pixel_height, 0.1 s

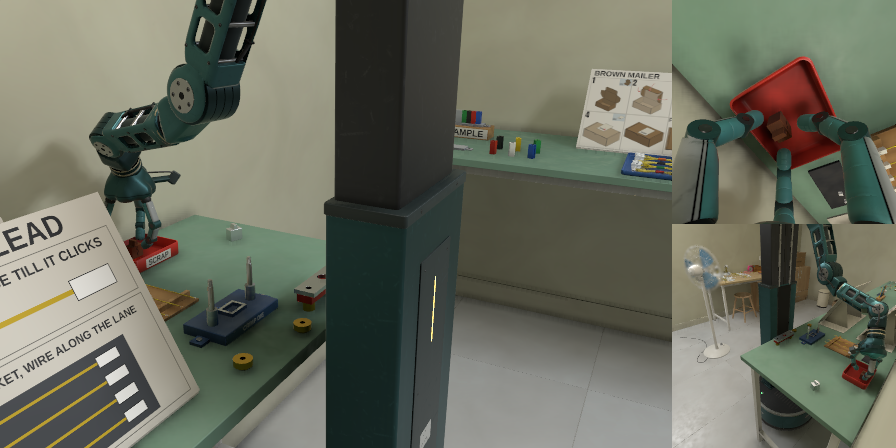R -405 473 1215, 0 100 0, 4 0 -100, 48, tips 0 -36 152, 23 13 150, -31 18 152. Base. Camera 514, 0 34 94, 100 -1 0

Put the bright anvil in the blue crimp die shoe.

R135228064500500500523t500491500i515509502m491504500 B500500500
